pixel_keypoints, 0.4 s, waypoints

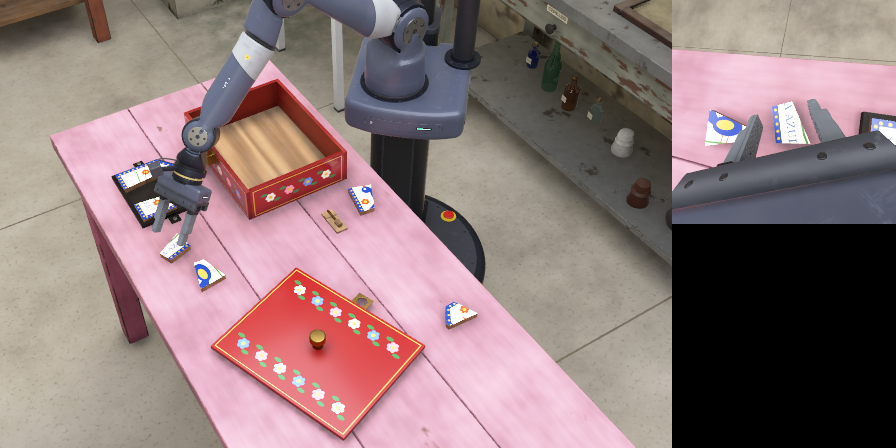R -351 20 1806, -33 91 23, -82 -40 40, 60. Base. Camera 1363, -1 -70 -72

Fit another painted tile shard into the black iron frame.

R353449510350538511325517509 B500500500
